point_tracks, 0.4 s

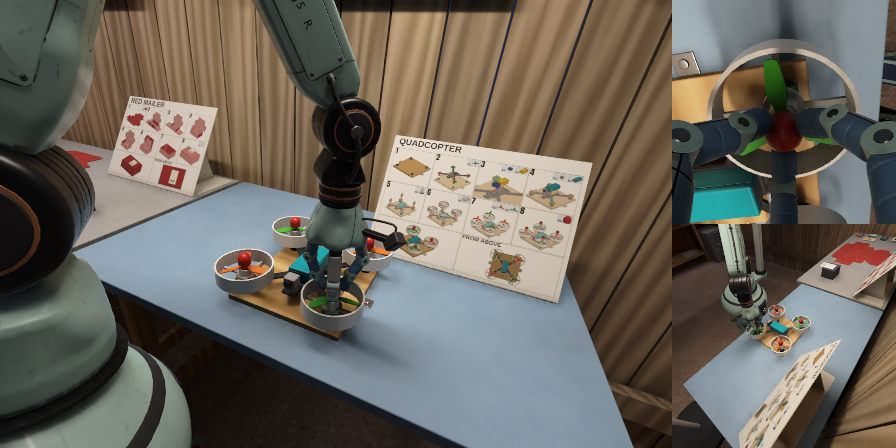R -4 101 505, -6 89 44, -89 16 -43, 19, tips 0 -17 146, 15 9 146, -15 9 146. Base. Camera 406, 7 -89 -45
0: (337.3, 218.5, 0.451)
1: (343.2, 282.3, 0.513)
2: (321.9, 288.0, 0.496)
3: (0.000, -0.017, 0.146)
4: (0.015, 0.009, 0.146)
5: (-0.015, 0.009, 0.146)
base: (0.000, 0.000, 0.000)

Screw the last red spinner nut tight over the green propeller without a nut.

0: (337.3, 218.4, 0.451)
1: (343.6, 281.8, 0.514)
2: (321.5, 288.5, 0.495)
3: (0.000, -0.020, 0.146)
4: (0.017, 0.010, 0.146)
5: (-0.017, 0.010, 0.146)
